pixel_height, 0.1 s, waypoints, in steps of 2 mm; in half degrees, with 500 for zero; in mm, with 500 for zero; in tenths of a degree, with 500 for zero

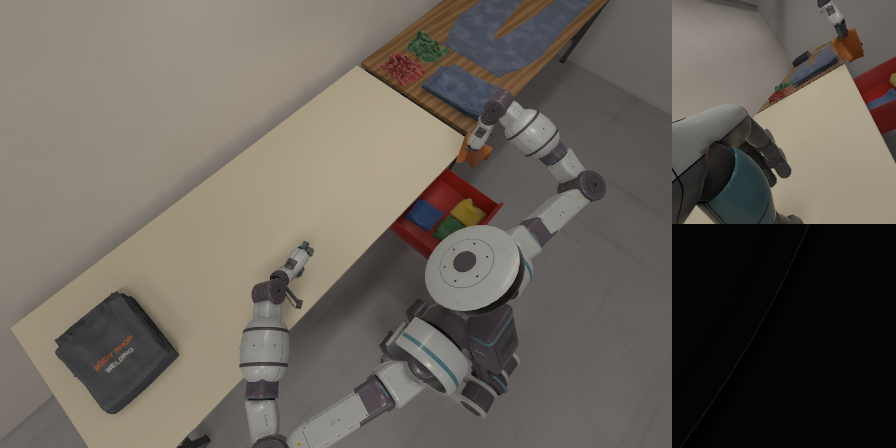R 657 1201 969, 35 82 45, -58 57 -59, 2, tips 21 48 152, 30 70 154, 6 70 153. L -91 1242 428, 15 93 34, -38 37 -85, 44, tips 21 -25 153, 30 -90 154, 6 -90 154. Base. Camera 2178, 2 90 43, 100 -2 0

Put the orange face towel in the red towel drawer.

R480145466496500496498t501508498i500494498m500498499 L304260468499500499501t500500500i500500500m500500500 B501500500
